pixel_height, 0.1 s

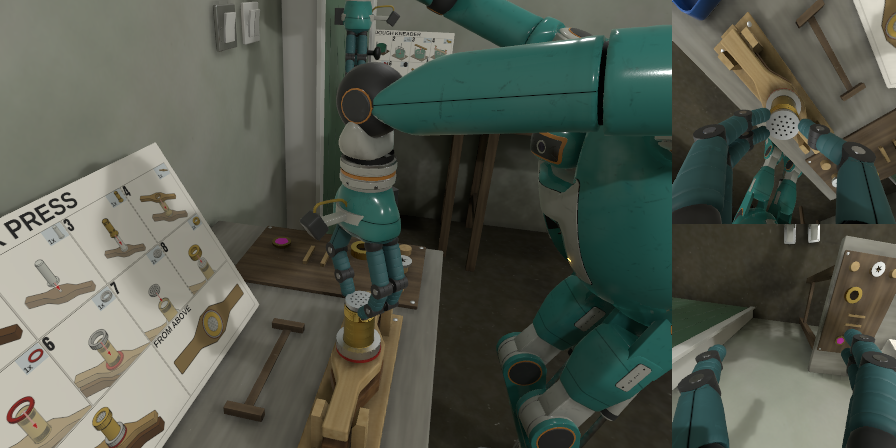R 45 178 1037, 0 100 0, -5 0 -100, 126, tips 0 -75 146, 12 74 147, -12 74 147. L 38 338 476, -1 100 -1, -58 0 81, 30, tips 0 24 145, 12 -23 146, -12 -23 146. Camera 473, 1 45 89, 100 -2 0

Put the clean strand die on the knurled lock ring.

R354076295 L359298130500500500485t500494498i500504499m500505499
